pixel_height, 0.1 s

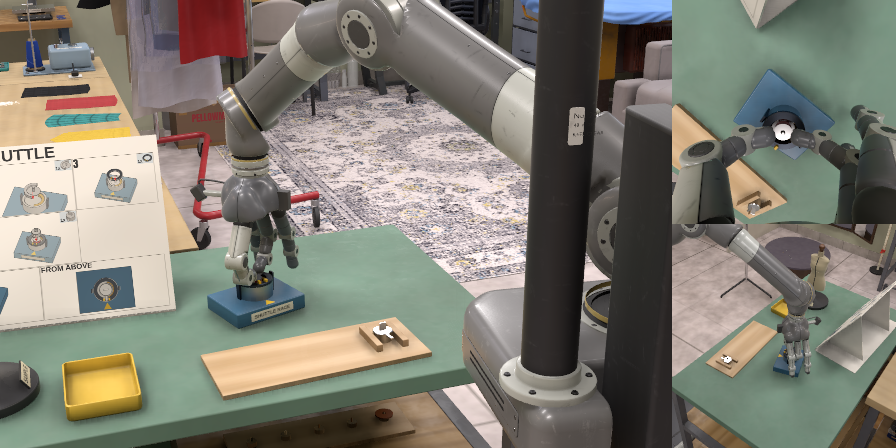R -147 617 1439, -1 100 -2, 32 2 95, 18, tips 0 -23 158, 30 96 176, 0 18 160, -30 95 176. Camera 678, -1 35 94, 100 2 0

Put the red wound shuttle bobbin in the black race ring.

R254275060500500500506t500498500i500500500m500504500r500500500
